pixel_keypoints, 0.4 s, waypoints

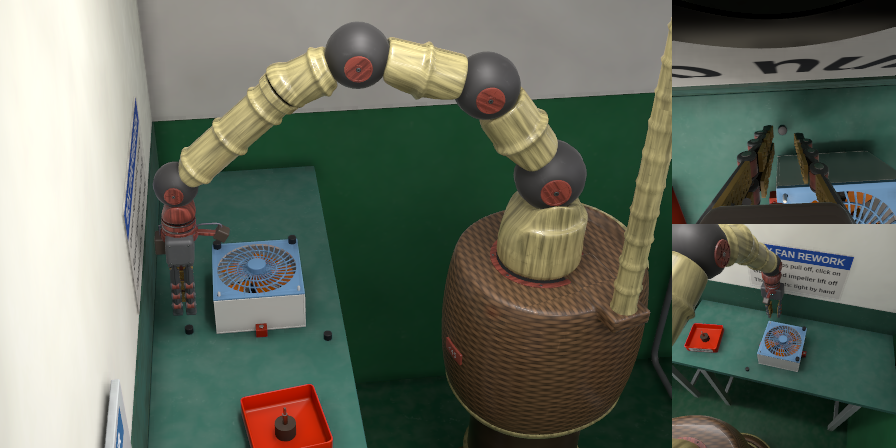R -301 150 1942, -4 80 60, -11 -60 79, 29. Base. Camera 1344, 0 -81 -59

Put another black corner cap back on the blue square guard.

R347571517352653516352629515 B500500500
